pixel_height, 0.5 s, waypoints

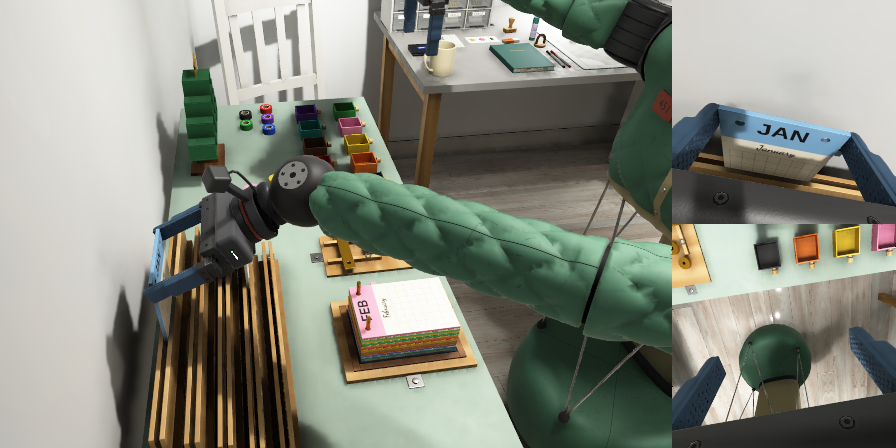R 159 370 1025, 0 100 0, -24 0 97, 110. L -219 483 531, -89 42 -15, -16 0 99, 107. Camera 684, 1 62 78, 100 -1 0

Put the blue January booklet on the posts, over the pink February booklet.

R419036313500500500500 L158252213500500500493
